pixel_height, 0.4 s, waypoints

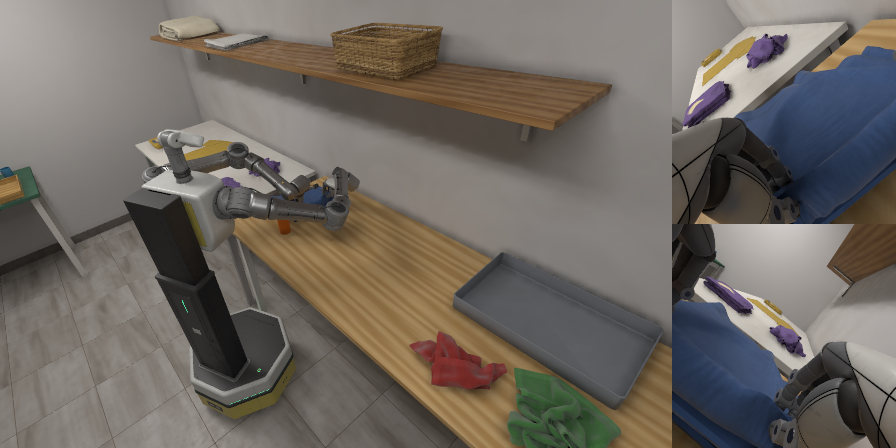R -147 1063 1749, -26 91 31, -63 -41 66, 0, tips 18 48 132, 26 65 136, 6 64 137, -11 56 132. L -297 1062 1633, 0 100 0, 55 0 -83, 2, tips 18 -45 133, 24 -63 136, 6 -64 136, -11 -59 132. Base. Camera 1131, -5 58 81, 100 9 0

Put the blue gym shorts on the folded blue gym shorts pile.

R327196062499500499499t502524489i496480492m500487494r500499500 L298210063500500500498t503474487i498518493m500512494r500501500 B500500500
